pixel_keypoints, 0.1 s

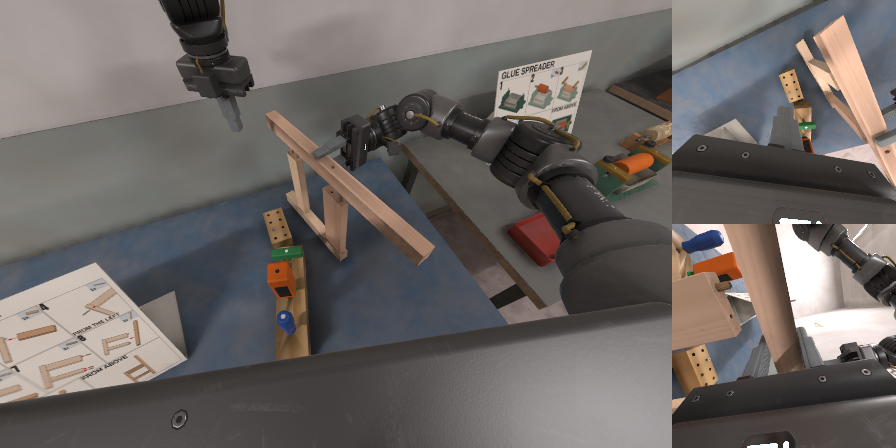R -33 -132 508, -78 52 -35, -1 -56 -83, 36. L -211 -210 500, 0 57 82, 98 17 -11, 0. Base. Camera 656, 0 -56 -83

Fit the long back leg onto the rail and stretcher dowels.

R525375502484420495483396511 L390235478 B500500500
